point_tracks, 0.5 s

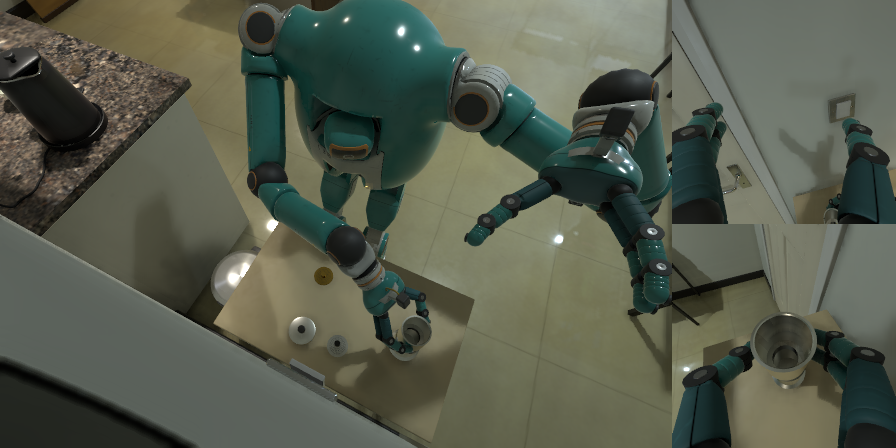R 156 217 675, 59 76 28, -69 65 -32, 51, tips 0 -34 145, 12 33 146, -12 34 147. L 214 35 327, -53 78 -33, -79 -32 52, 126, tips 0 75 145, 12 -74 147, -12 -74 147. Base. Camera 835, -2 -47 -88
0: (379.8, 288.9, 0.641)
1: (423.3, 317.7, 0.686)
2: (401.7, 344.4, 0.663)
3: (0.000, -0.034, 0.145)
4: (0.012, 0.033, 0.146)
5: (-0.012, 0.034, 0.147)
10: (588.9, 169.2, 0.366)
11: (478.2, 233.4, 0.365)
12: (649.9, 290.6, 0.289)
13: (0.000, 0.075, 0.145)
14: (0.012, -0.074, 0.147)
15: (-0.012, -0.074, 0.147)
base: (0.000, 0.000, 0.000)

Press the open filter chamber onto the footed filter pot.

0: (379.4, 293.2, 0.656)
1: (419.3, 323.7, 0.699)
2: (402.8, 344.1, 0.682)
3: (0.000, -0.002, 0.134)
4: (0.012, 0.009, 0.140)
5: (-0.012, 0.008, 0.139)
10: (589.0, 169.0, 0.366)
11: (478.3, 233.2, 0.365)
12: (650.0, 290.4, 0.289)
